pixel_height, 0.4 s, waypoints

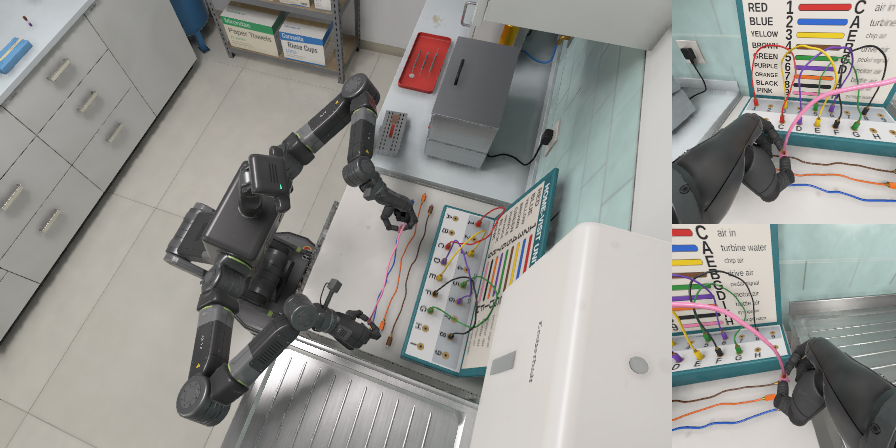R 19 1083 223, 46 81 38, 67 -3 -74, 2, tips 17 34 106, 19 58 108, 7 45 62, -10 43 56, -22 42 50. L 117 1085 487, 7 81 -59, -100 3 -8, 2, tips 17 -34 106, 18 -58 108, 6 -45 62, -10 -44 56, -22 -42 50. Base. Camera 1222, -6 90 43, 100 7 0

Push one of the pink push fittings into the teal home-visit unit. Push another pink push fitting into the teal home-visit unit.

R370320139500500500498t500511494i502489493m500501500r499500499l501500501 L400229137500500500498t501489493i502511493m500499499r500500500l500500500 B501467500
